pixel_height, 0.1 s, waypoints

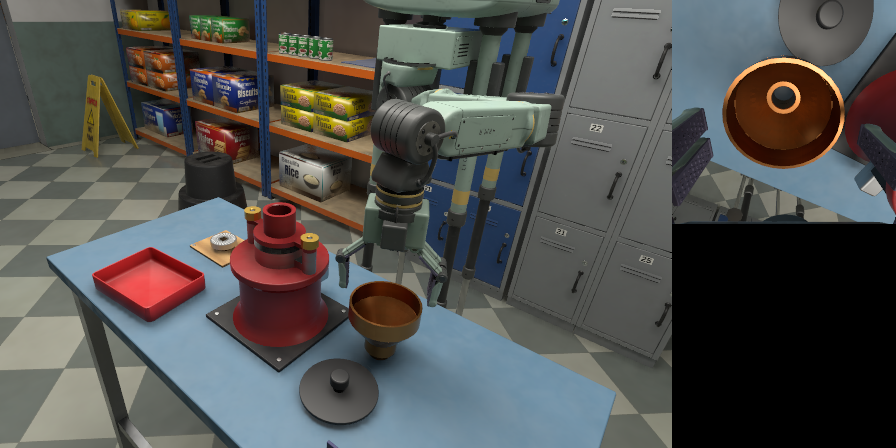R 95 387 516, 0 100 0, -98 0 19, 119. Camera 512, 2 47 88, 100 -5 0

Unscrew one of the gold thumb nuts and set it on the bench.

R383256184500518500455
